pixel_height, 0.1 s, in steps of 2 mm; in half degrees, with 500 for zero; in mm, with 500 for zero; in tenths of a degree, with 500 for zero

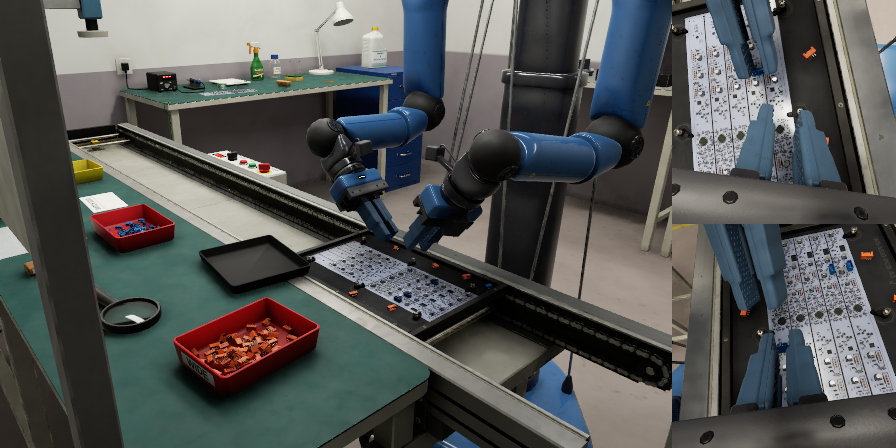R 91 378 917, 50 64 -58, -76 0 -65, 11. L 143 379 879, -40 80 44, 89 23 39, 20. Base. Camera 1215, 0 37 93, 100 0 0

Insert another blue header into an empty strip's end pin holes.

R385231419500500500489 L406242416519475487500 B500500500
